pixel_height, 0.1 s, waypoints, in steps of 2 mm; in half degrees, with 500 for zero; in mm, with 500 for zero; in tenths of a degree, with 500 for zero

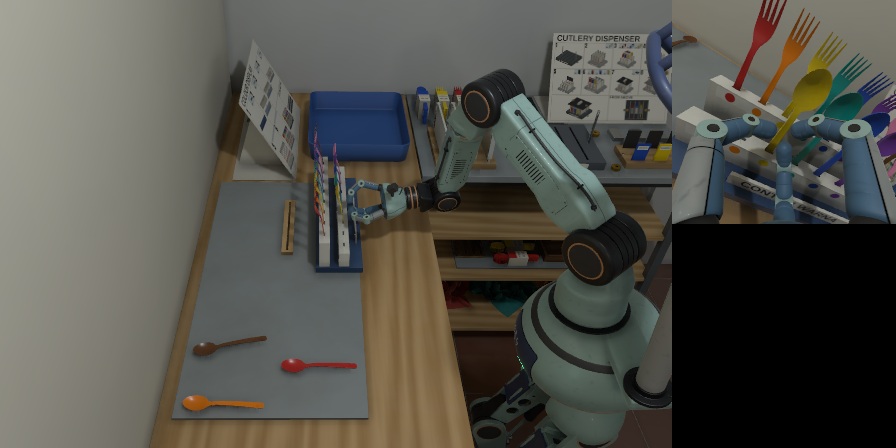R 49 998 1240, -99 14 -8, -8 -2 100, 18, tips 0 -18 133, 15 9 132, -15 9 132. Base. Camera 1973, 1 65 76, 100 -2 0

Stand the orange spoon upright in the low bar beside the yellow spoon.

R341229496504492481509t500496500i504502500m496502500 B500501500
